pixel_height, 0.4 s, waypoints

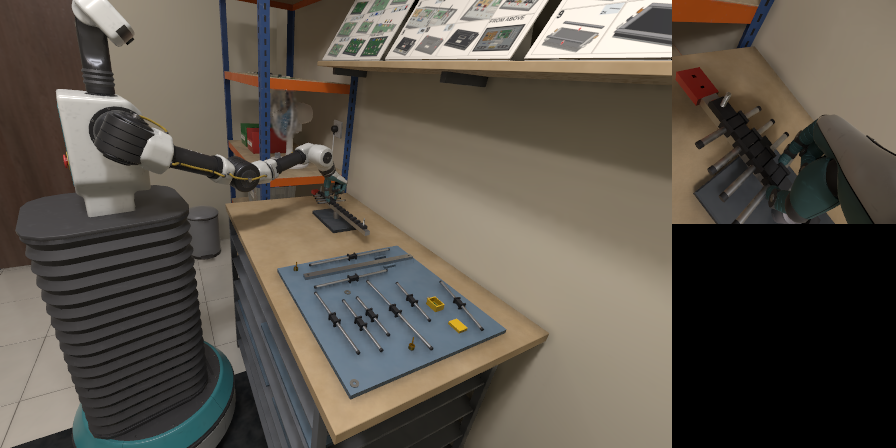R 24 461 1241, -1 100 -1, 67 1 74, 16, tips 15 25 124, 15 67 125, 7 45 63, -10 43 56, -22 42 51. Base. Camera 542, 4 42 91, 100 -9 0

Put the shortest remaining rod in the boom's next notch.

R331197081500500500499t500499500i500501500m500500500r500500500l500500500 B500500500
